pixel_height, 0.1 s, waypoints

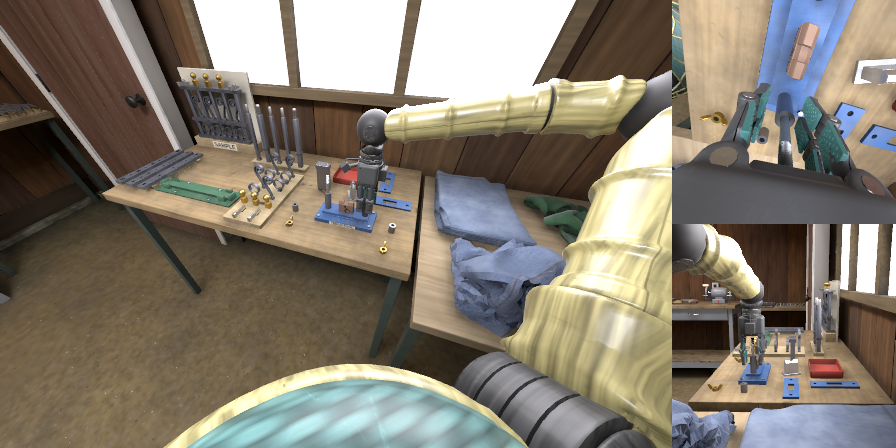R 97 431 573, 0 100 0, 32 0 95, 44. Base. Head -21 42. Camera 514, 0 67 74, 100 0 0

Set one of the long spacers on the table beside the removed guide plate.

R365202083500500500500 B500500500
